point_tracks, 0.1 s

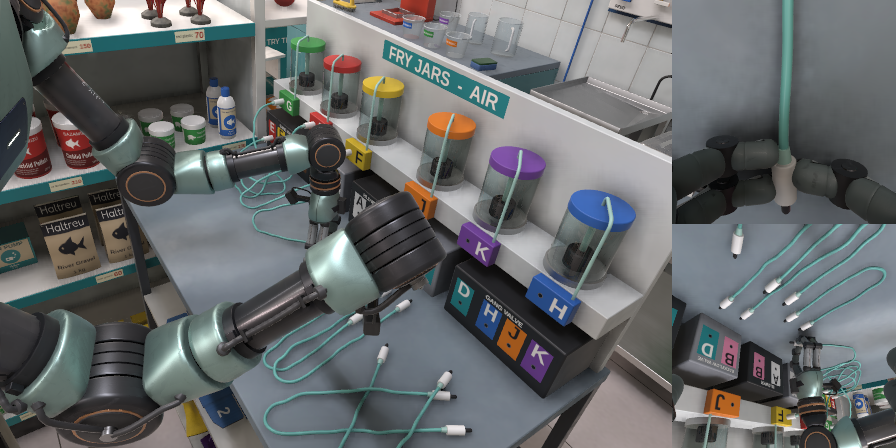R 37 64 673, -7 21 98, -100 -5 -6, 126, tips 0 -75 146, 12 74 147, -12 74 147. L -22 54 1043, -1 83 55, 36 -51 78, 6, tips 0 13 128, 12 -11 129, -12 -11 130. Base. Camera 1516, 7 -80 -59
0: (375.4, 258.3, 0.556)
1: (415.7, 272.7, 0.678)
2: (308.6, 267.9, 0.669)
3: (0.000, -0.075, 0.146)
4: (0.012, 0.074, 0.147)
5: (-0.012, 0.074, 0.147)
10: (324.4, 199.8, 0.977)
11: (327.1, 245.5, 1.053)
12: (322.3, 252.5, 1.033)
13: (0.000, 0.013, 0.128)
14: (0.012, -0.011, 0.129)
15: (-0.012, -0.011, 0.130)
base: (0.000, 0.000, 0.000)

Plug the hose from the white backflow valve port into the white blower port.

0: (375.3, 258.4, 0.556)
1: (415.6, 272.6, 0.678)
2: (308.5, 267.9, 0.669)
10: (326.6, 193.2, 0.975)
11: (328.4, 239.6, 1.050)
12: (325.9, 245.1, 1.034)
13: (0.000, 0.002, 0.121)
14: (0.012, -0.002, 0.125)
15: (-0.012, 0.000, 0.125)
